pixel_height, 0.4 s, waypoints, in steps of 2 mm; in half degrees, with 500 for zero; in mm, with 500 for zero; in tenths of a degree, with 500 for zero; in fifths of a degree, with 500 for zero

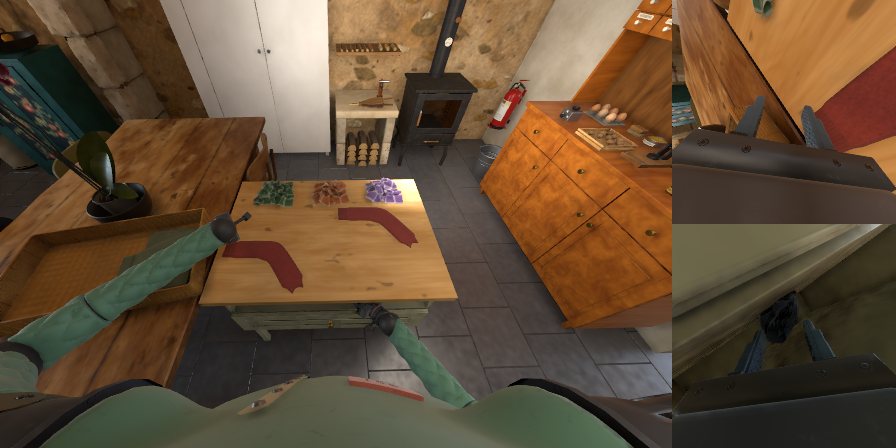R 81 1007 429, -66 23 72, -74 -36 -56, 52. L -432 740 600, -29 70 65, 32 71 -63, 51. Base. Head 0 50. Camera 1609, 0 77 64, 100 0 0

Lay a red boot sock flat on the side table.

L227232426481450462500 B500500500
